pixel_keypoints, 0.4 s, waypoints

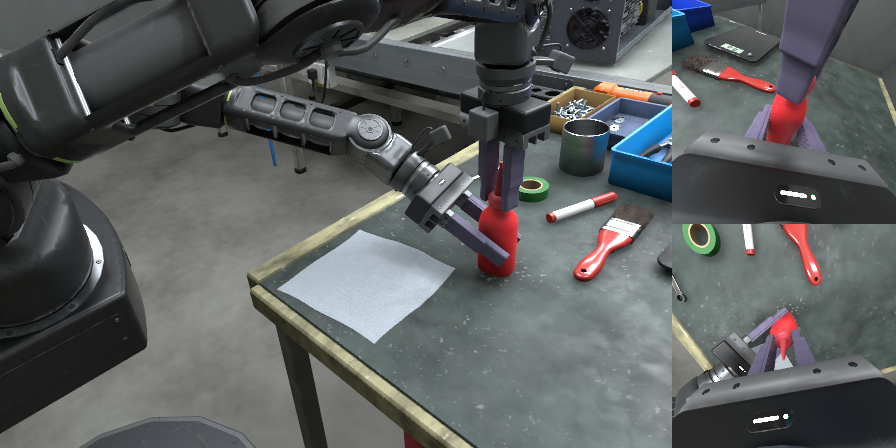R 228 -40 763, 12 83 54, 52 41 -75, 28. L 248 33 803, 76 62 -20, -58 50 -65, 41. Camera 538, -12 -83 -54

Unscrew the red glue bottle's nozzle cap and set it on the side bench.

R665334499644443506678468492 L602459502658549503673519499
